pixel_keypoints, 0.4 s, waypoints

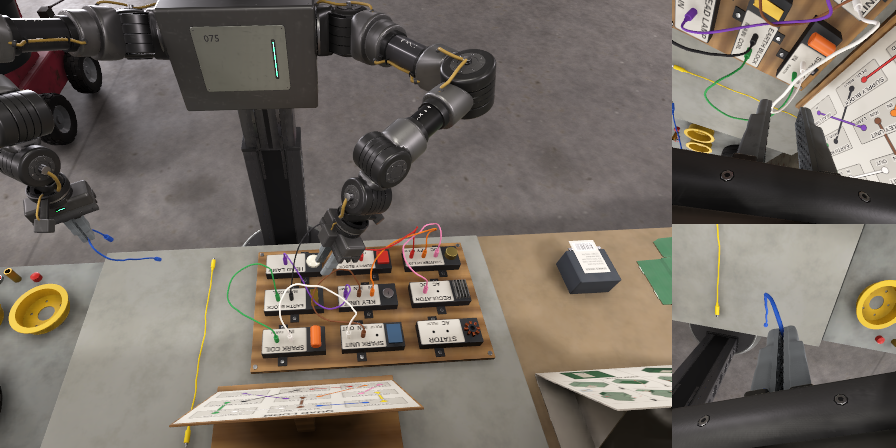R -528 22 855, 0 62 79, -88 37 -30, 3. L -26 88 889, -40 68 62, 36 74 -57, 24. Base. Camera 1032, 0 -62 -79

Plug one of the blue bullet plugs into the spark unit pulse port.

R255419512286478510277482512 L445452569437522559427504554 B500500500
